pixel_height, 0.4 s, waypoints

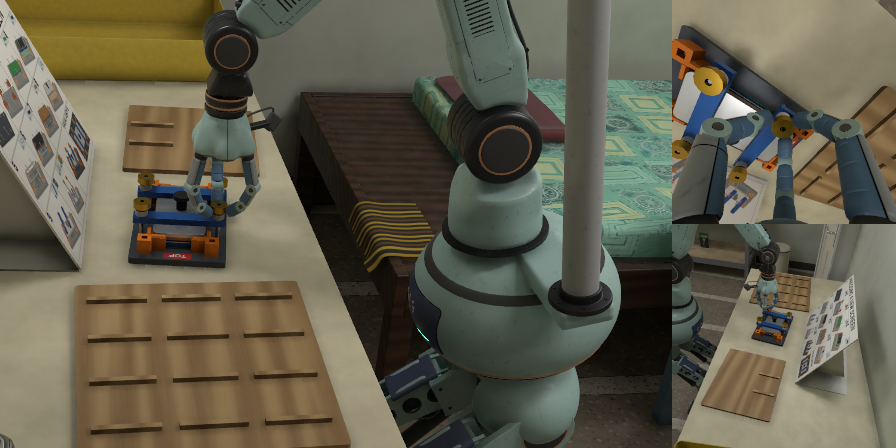R -91 766 1454, 0 100 0, 20 0 -98, 27, tips 0 -23 146, 16 10 145, -19 12 146. Base. Camera 837, 5 47 88, 99 -11 0

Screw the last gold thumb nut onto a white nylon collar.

R219203071500390500503t500499500i502501501m499500500
